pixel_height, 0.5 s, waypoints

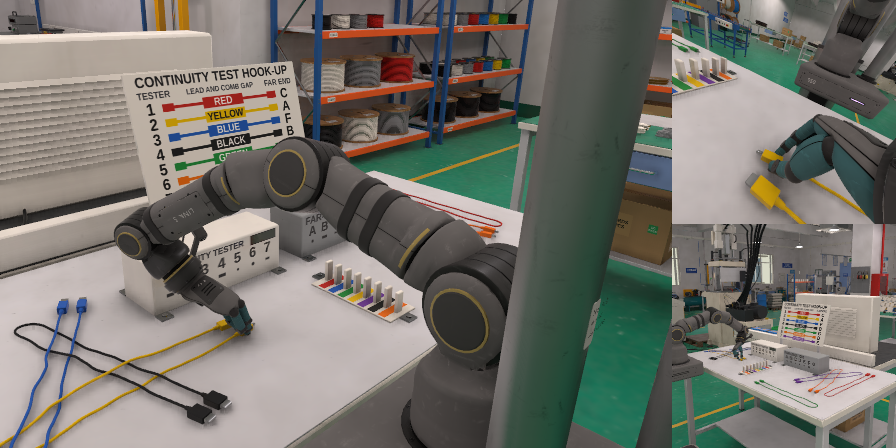R -136 512 820, 29 90 34, 77 -1 -64, 1, tips 13 30 104, 14 50 106, 5 37 57. Base. Camera 525, 1 37 93, 100 -3 0

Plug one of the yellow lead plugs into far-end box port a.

R240313039500500500499t501510497i501490496m500500497 B500500500
